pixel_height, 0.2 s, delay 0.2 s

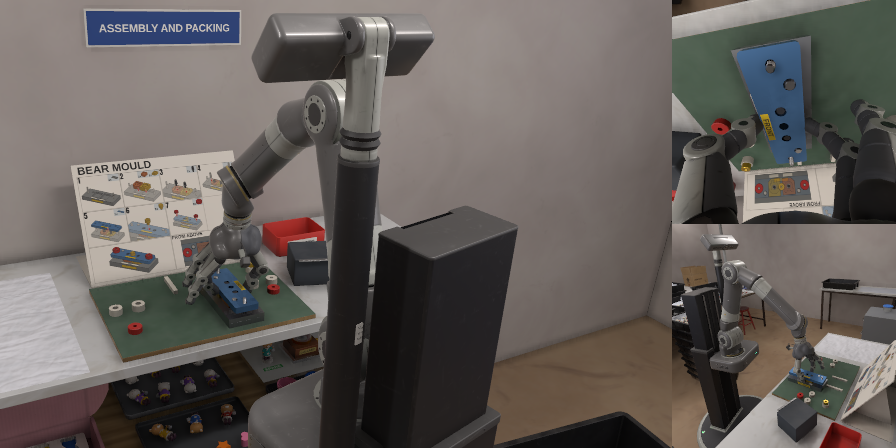R -195 748 1412, -9 98 19, -95 -3 -31, 51, tips 0 -38 175, 30 96 176, 0 36 178, -30 95 176. Base. Camera 812, 2 38 92, 100 -6 0

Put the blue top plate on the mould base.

R230284065500500500508t500495500i500500500m500505501r500500500 B500500500
